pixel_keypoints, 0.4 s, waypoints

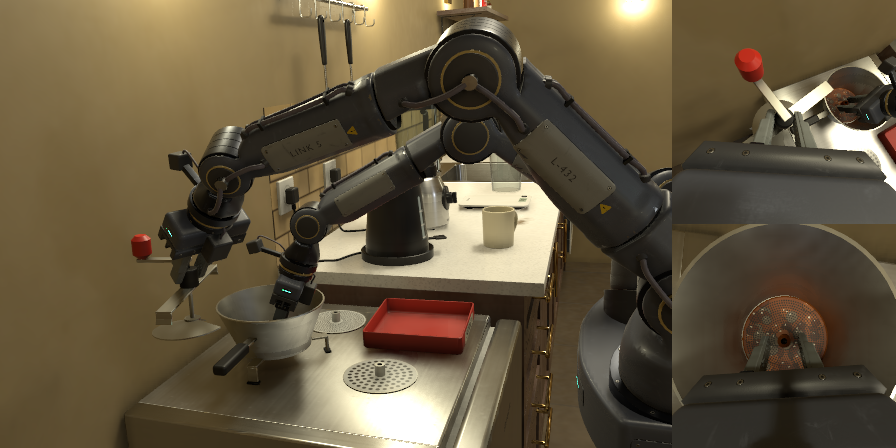R -113 202 1207, -31 92 25, 11 -23 97, 40. L -215 68 945, -38 65 66, 75 -20 63, 26. Base. Camera 516, -6 -97 -23

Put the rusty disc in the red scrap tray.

R458574500438662516440656484 L374488500359566491347570509 B500500500
